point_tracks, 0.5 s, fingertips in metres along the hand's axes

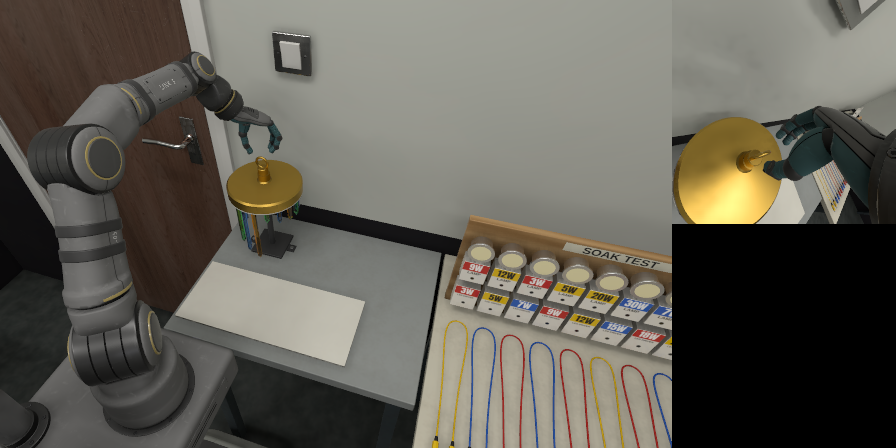R -171 -172 939, -2 72 69, 96 -17 20, 34, tips 13 16 105, 20 62 106, 5 63 106. Base. Camera 847, 1 -72 -69
0: (253.1, 97.5, 0.857)
1: (247.4, 148.5, 0.934)
2: (271.4, 145.2, 0.945)
3 thumb: (0.013, 0.016, 0.105)
4 index: (0.020, 0.062, 0.106)
5 middle: (0.005, 0.063, 0.106)
base: (0.000, 0.000, 0.000)

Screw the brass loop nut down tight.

0: (253.7, 102.1, 0.866)
1: (252.5, 154.0, 0.939)
2: (267.6, 147.5, 0.959)
3 thumb: (0.013, 0.023, 0.104)
4 index: (0.020, 0.056, 0.105)
5 middle: (0.005, 0.056, 0.105)
